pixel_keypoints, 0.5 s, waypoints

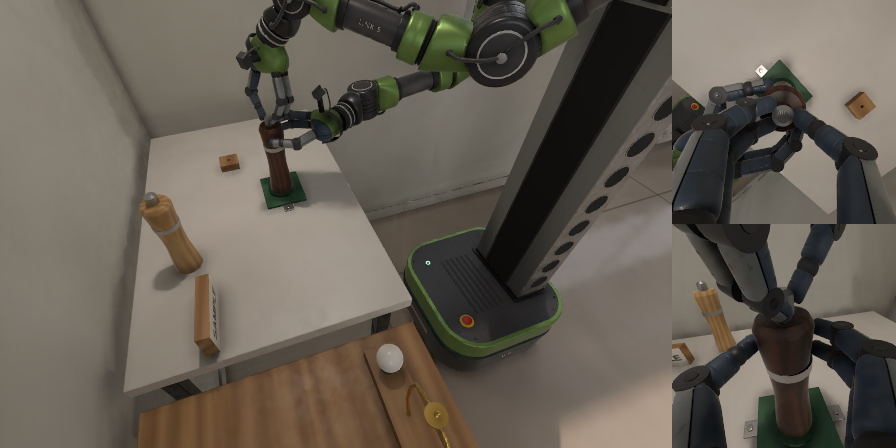R -137 -201 743, -97 22 -5, -20 -71 68, 47, tips 0 -31 145, 12 33 147, -12 31 146. L -145 -235 711, -9 82 57, -86 -35 37, 15, tips 0 17 145, 12 -16 147, -12 -14 147. Base. Camera 564, -3 -68 -73

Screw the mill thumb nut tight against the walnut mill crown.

R479332550445372515432359491t500520494i500481495m500483496 L438251475434333500433341498t500488495i500511496m500509496 B500500500
